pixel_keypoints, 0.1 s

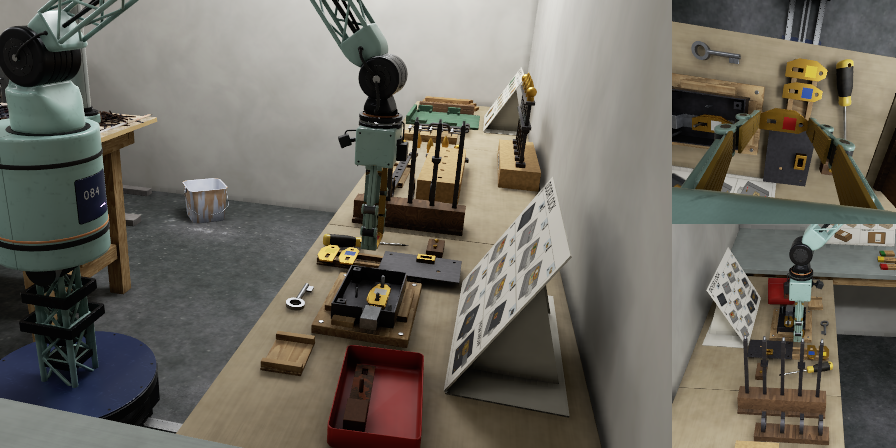R 83 17 1378, -4 93 36, 23 -34 91, 90. Base. Camera 1362, 4 -93 -35

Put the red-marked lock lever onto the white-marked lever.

R542439462535532466542508461 B500500500
